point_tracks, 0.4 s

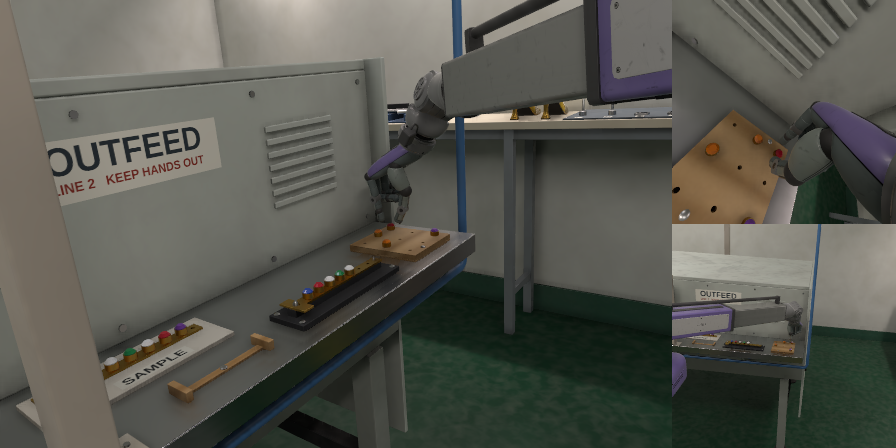R 97 -16 935, 13 96 24, -77 -6 63, 7, tips 15 29 122, 15 66 123, 6 36 86, -8 31 78, -18 32 70. Base. Camera 294, -9 -96 -28
0: (381.4, 148.7, 0.906)
1: (394.8, 214.6, 0.926)
2: (382.1, 214.0, 0.943)
3: (0.015, 0.029, 0.122)
4: (0.015, 0.066, 0.123)
5: (0.006, 0.036, 0.086)
6: (-0.008, 0.031, 0.078)
7: (-0.018, 0.032, 0.070)
base: (0.000, 0.000, 0.000)

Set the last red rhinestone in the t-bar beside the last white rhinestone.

0: (382.5, 155.2, 0.917)
1: (395.8, 220.2, 0.938)
2: (383.2, 219.3, 0.955)
3: (0.016, 0.029, 0.122)
4: (0.015, 0.067, 0.123)
6: (-0.008, 0.031, 0.077)
7: (-0.018, 0.033, 0.070)
base: (0.000, 0.000, 0.001)
